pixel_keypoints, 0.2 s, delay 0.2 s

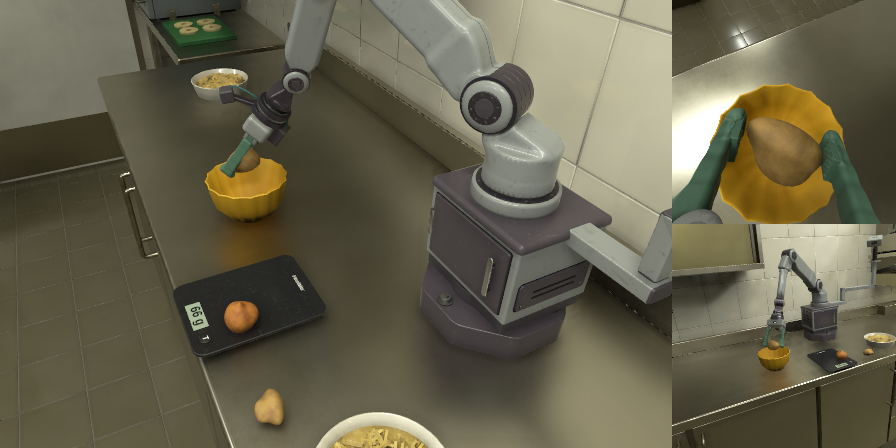R -188 -129 1055, -56 56 61, 28 -56 78, 72. Camera 643, 0 -81 -58

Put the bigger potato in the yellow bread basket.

R432335505396414509413385502
